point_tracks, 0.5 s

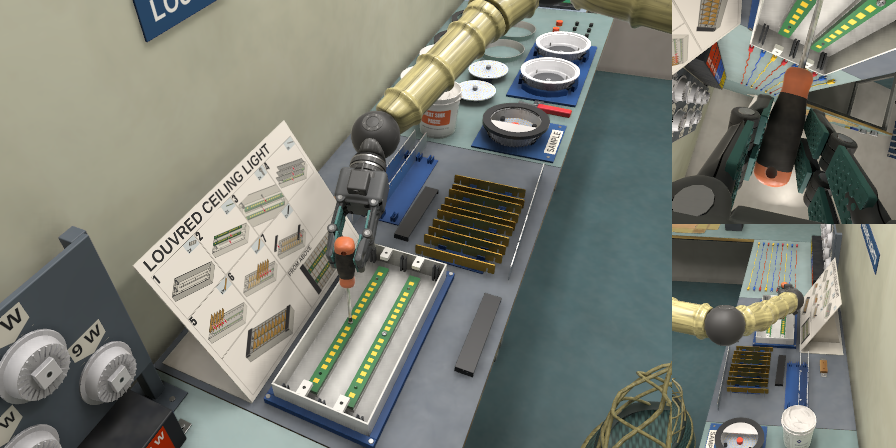R 18 49 899, -22 89 -40, 96 14 -24, 32. Camera 812, -8 -75 -66
0: (361.7, 188.8, 0.946)
1: (330.9, 251.2, 0.905)
2: (362.0, 256.0, 0.893)

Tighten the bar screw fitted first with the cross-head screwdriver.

0: (386.6, 196.6, 0.931)
1: (343.5, 253.4, 0.906)
2: (353.6, 258.3, 0.895)
